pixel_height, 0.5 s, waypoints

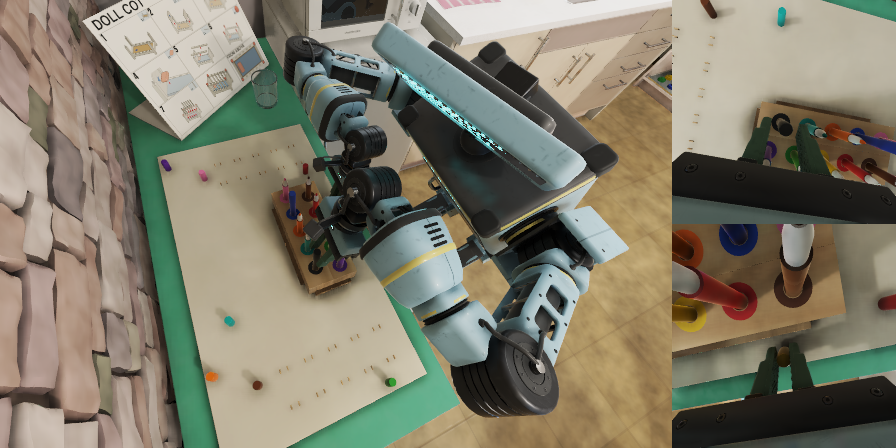R 62 687 454, -23 97 -10, -40 0 92, 15. L 21 582 255, -35 93 -13, -38 -1 93, 33. Base. Camera 719, 8 87 49, 100 -10 0

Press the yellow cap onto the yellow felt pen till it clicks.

R334188117500491500485 L344245193499506499500 B500500500
